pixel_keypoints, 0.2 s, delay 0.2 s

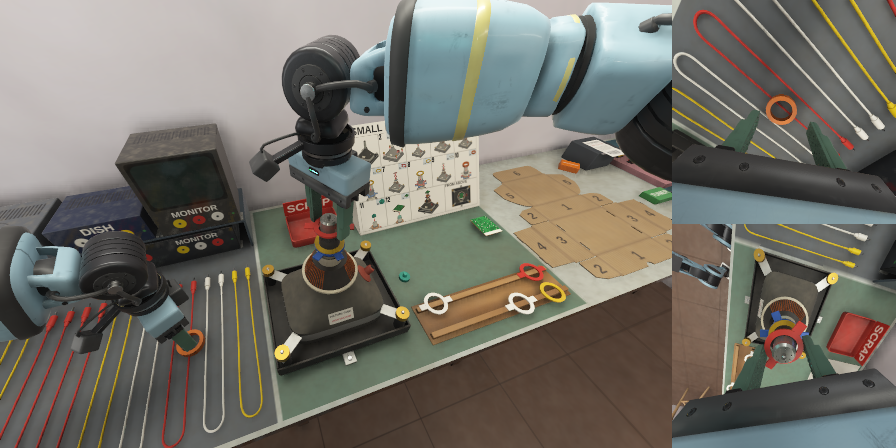R -11 -3 419, 1 72 69, -72 -48 50, 51. L -302 204 500, -1 72 70, -75 -47 47, 67. Base. Head 0 44. Camera 556, 0 -72 -70

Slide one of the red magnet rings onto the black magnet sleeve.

R491425561505529558480503541 L312609500 B500500500
